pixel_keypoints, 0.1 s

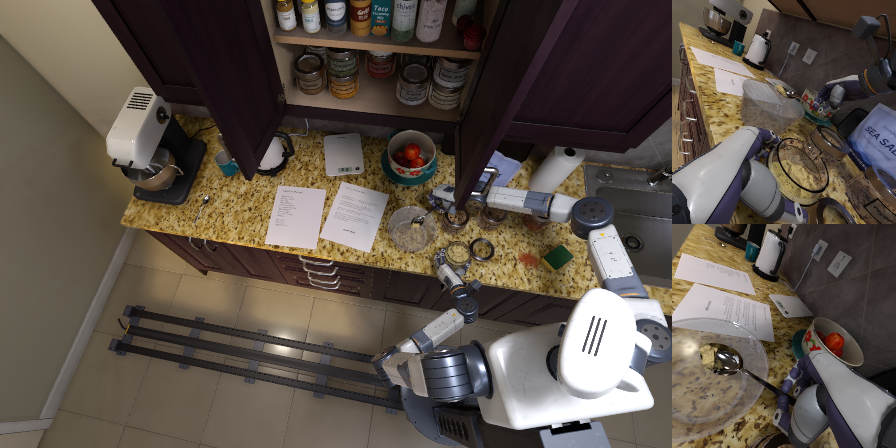R 384 -65 1423, -6 50 86, -64 -68 35, 0, tips 18 36 106, 19 54 108, 7 44 69, -10 41 61, -22 40 55. L 448 126 1384, 49 -54 68, 86 44 -27, 86, tips 15 4 124, 21 -97 125, 3 -97 126, -13 -93 122, -27 -94 108. Base. Camera 1389, -6 -42 -91

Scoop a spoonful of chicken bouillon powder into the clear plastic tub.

R607446500599476500596471500t501503498i500498499m500500500r500500500l501500499 L608579500629557501606540498t502467499i500521501m500509500r500505500l500500500 B500500500
